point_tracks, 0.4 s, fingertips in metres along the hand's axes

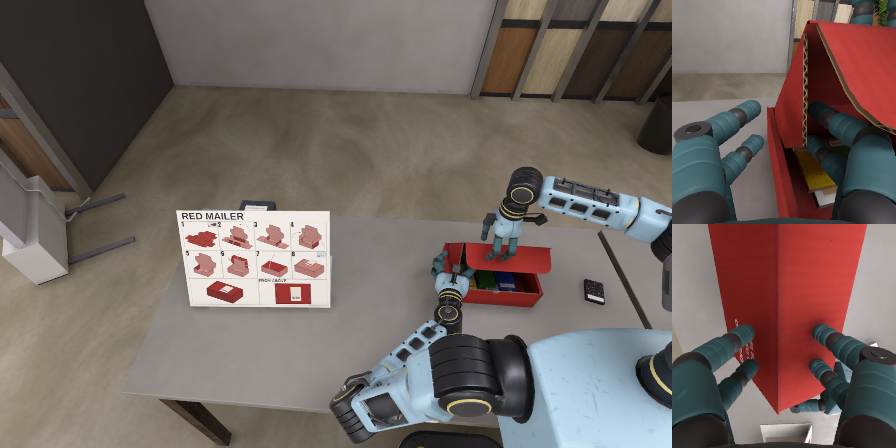R 427 61 981, 2 66 75, -6 75 -66, 49, tips 19 -33 131, 19 32 131, -19 32 131, -19 -33 131. L 339 107 1046, 30 -60 74, 95 17 -25, 40, tips 18 28 131, 19 -28 131, -19 -28 131, -19 28 131. Base. Camera 986, -1 -66 -75
0: (508.3, 215.5, 0.891)
1: (490.2, 235.6, 1.003)
2: (496.1, 256.0, 0.958)
3 thumb: (0.019, -0.033, 0.131)
4 index: (0.019, 0.032, 0.131)
5 middle: (-0.019, 0.032, 0.131)
6 ring: (-0.019, -0.033, 0.131)
10: (450.0, 290.7, 0.957)
11: (463.7, 262.1, 1.038)
12: (442.2, 258.0, 1.053)
13 thumb: (0.018, 0.028, 0.131)
14 index: (0.019, -0.028, 0.131)
15 middle: (-0.019, -0.028, 0.131)
16 ring: (-0.019, 0.028, 0.131)
base: (0.000, 0.000, 0.000)

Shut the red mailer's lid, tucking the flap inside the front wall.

0: (510.2, 217.7, 0.883)
1: (491.6, 236.5, 0.998)
2: (497.2, 257.4, 0.954)
4 index: (0.019, 0.033, 0.132)
5 middle: (-0.019, 0.031, 0.131)
10: (429.6, 293.3, 0.899)
11: (446.6, 272.5, 0.993)
12: (424.4, 269.5, 1.014)
14 index: (0.019, -0.027, 0.131)
